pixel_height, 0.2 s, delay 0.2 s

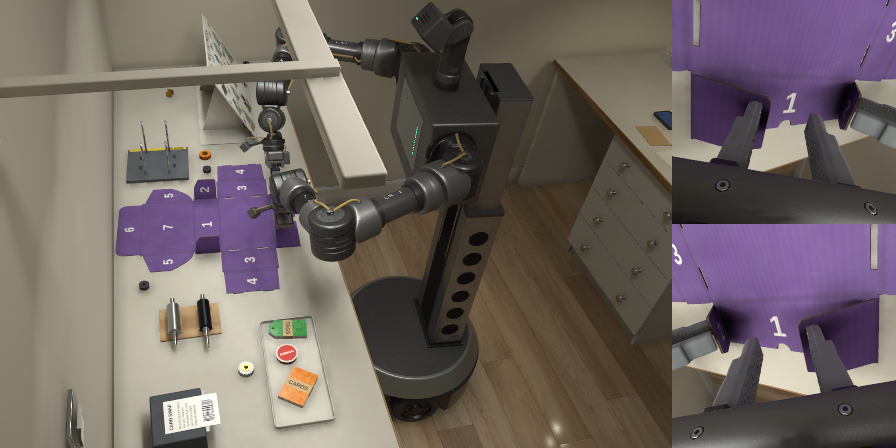R -88 1271 1470, 10 85 -52, -15 53 83, 40. L -68 1271 1356, -9 85 52, -15 -53 83, 40. Base. Camera 1341, 5 69 72, 100 -7 0

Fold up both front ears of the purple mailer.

R275201039494500499499 L278220039506500501500 B500500500
